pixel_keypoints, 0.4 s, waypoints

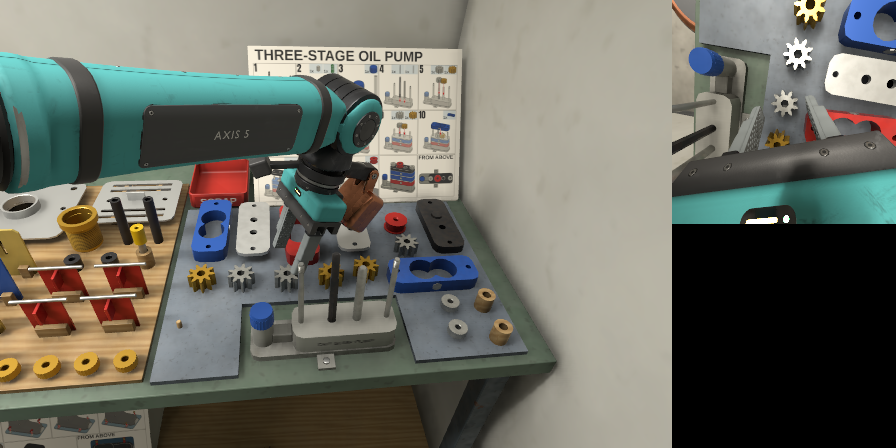R -70 44 656, -35 83 44, -49 -56 66, 55. Camera 512, 5 -78 -63

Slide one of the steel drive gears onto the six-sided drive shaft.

R478471535464591534443545531
